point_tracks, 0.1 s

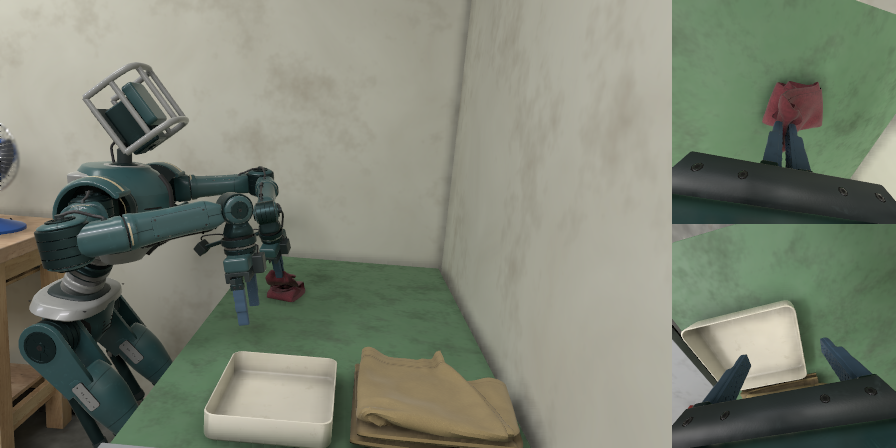R -177 173 1084, 11 97 20, 4 -20 98, 97. L -167 143 1583, 12 84 53, 20 -55 81, 6. Base. Camera 551, 7 -98 -20
0: (239.6, 251.0, 1.060)
1: (242.0, 318.9, 1.026)
2: (253.3, 298.3, 1.141)
10: (271.3, 237.9, 1.519)
11: (280.1, 268.4, 1.593)
12: (277.6, 273.9, 1.572)
base: (0.000, 0.000, 0.000)

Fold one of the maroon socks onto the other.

0: (239.6, 251.0, 1.060)
1: (242.1, 318.8, 1.026)
2: (253.4, 298.2, 1.141)
10: (270.7, 244.3, 1.503)
11: (279.4, 273.4, 1.582)
12: (276.8, 279.0, 1.562)
